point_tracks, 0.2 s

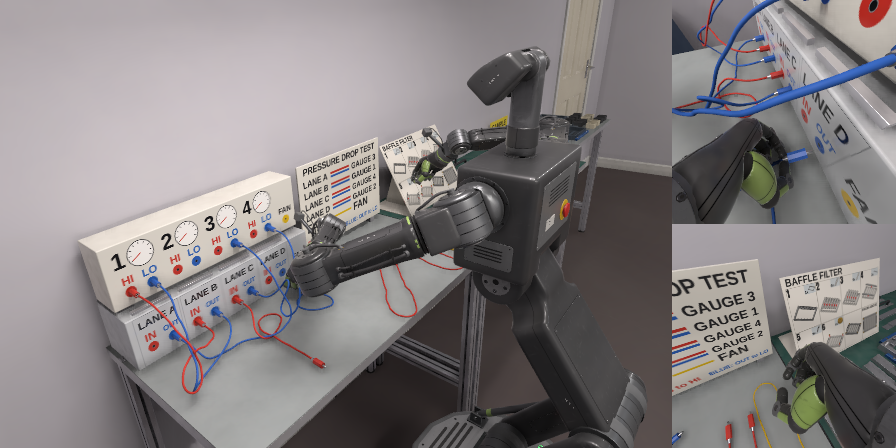R 269 -141 1587, -52 82 25, -7 -33 94, 4, tips 17 33 107, 18 61 108, 6 43 74, -10 40 66, -22 39 59. L -117 175 1350, -15 58 80, 62 -58 53, 0, tips 17 -37 106, 20 -54 108, 7 -45 63, -10 -43 56, -22 -42 51. Base. Camera 738, -6 -91 -42
0: (431.8, 153.0, 1.557)
1: (413.0, 183.4, 1.576)
2: (411.4, 181.7, 1.598)
3: (0.017, 0.033, 0.107)
4: (0.018, 0.061, 0.108)
5: (0.006, 0.043, 0.074)
6: (-0.010, 0.040, 0.066)
7: (-0.022, 0.039, 0.059)
10: (299.1, 261.4, 1.254)
11: (297.9, 280.0, 1.355)
12: (293.4, 284.3, 1.345)
13: (0.017, -0.037, 0.106)
14: (0.020, -0.054, 0.108)
15: (0.007, -0.045, 0.063)
16: (-0.010, -0.043, 0.056)
17: (-0.022, -0.042, 0.051)
base: (0.000, 0.000, 0.000)

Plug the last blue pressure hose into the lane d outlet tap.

0: (431.8, 153.0, 1.557)
1: (413.0, 183.4, 1.576)
2: (411.4, 181.7, 1.599)
5: (0.006, 0.043, 0.075)
7: (-0.021, 0.039, 0.059)
10: (296.6, 261.6, 1.255)
11: (295.7, 280.2, 1.357)
12: (291.2, 284.5, 1.346)
13: (0.018, -0.043, 0.104)
14: (0.020, -0.049, 0.105)
15: (0.007, -0.044, 0.063)
16: (-0.011, -0.043, 0.056)
